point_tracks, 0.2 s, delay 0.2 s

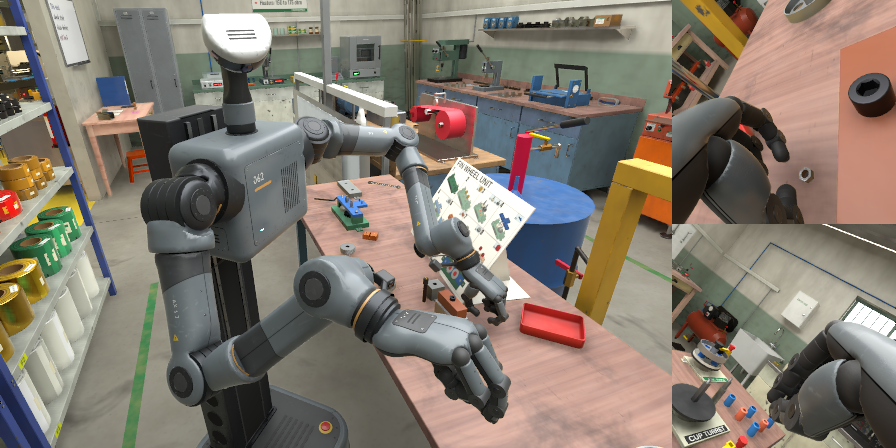R 166 194 428, 53 85 -1, 60 -38 -70, 0, tips 16 41 123, 24 52 125, 6 50 124, -13 41 61. L 361 230 956, 7 91 42, -77 -22 60, 11, tips 18 -27 108, 26 -66 109, 6 -44 75, -13 -40 66. Base. Camera 1485, -3 -90 -44
0: (428.7, 307.4, 0.429)
1: (479.5, 401.5, 0.435)
2: (495.5, 400.3, 0.421)
3: (0.016, 0.041, 0.123)
4: (0.024, 0.052, 0.125)
5: (0.006, 0.050, 0.124)
6: (-0.013, 0.041, 0.061)
10: (487.7, 275.6, 0.906)
11: (476.9, 315.1, 0.965)
12: (489.4, 319.7, 0.947)
13: (0.018, -0.027, 0.108)
14: (0.026, -0.066, 0.109)
15: (0.006, -0.044, 0.075)
16: (-0.013, -0.040, 0.066)
base: (0.000, 0.000, 0.000)

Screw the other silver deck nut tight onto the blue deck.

0: (428.9, 307.4, 0.429)
1: (479.6, 401.5, 0.434)
2: (495.6, 400.3, 0.420)
3: (0.017, 0.044, 0.122)
4: (0.024, 0.050, 0.124)
5: (0.006, 0.049, 0.124)
6: (-0.013, 0.042, 0.061)
10: (487.7, 280.9, 0.902)
11: (476.8, 320.9, 0.959)
12: (490.2, 323.7, 0.947)
14: (0.025, -0.065, 0.109)
15: (0.006, -0.043, 0.074)
